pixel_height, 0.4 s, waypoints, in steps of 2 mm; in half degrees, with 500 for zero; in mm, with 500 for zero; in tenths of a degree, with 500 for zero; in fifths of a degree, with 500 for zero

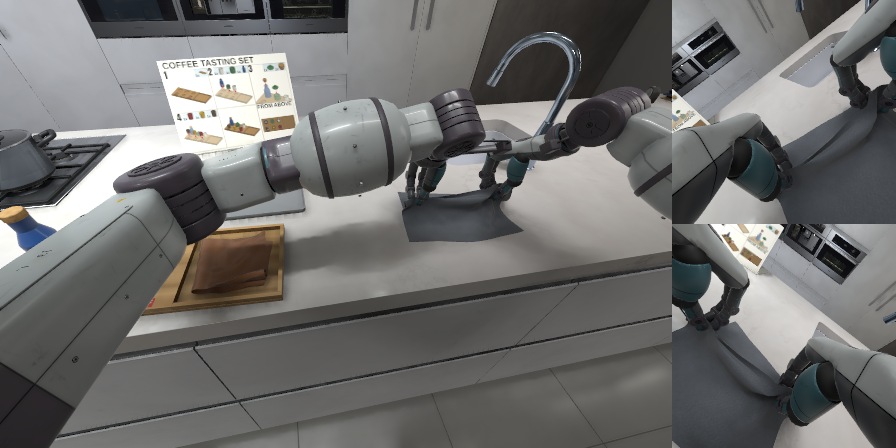R 401 388 553, 1 100 -1, -33 1 94, 0, tips 22 50 151, 30 68 153, 6 69 153. L 206 388 534, 0 100 0, 0 0 -100, 0, tips 22 -49 152, 29 -68 154, 6 -68 153. Base. Head 0 42. Camera 1362, 0 67 74, 100 0 0

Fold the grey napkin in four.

R496172511501501500500t501511496i500492497m500497499 L419177512t501486495i500510496m500503499 B500500500
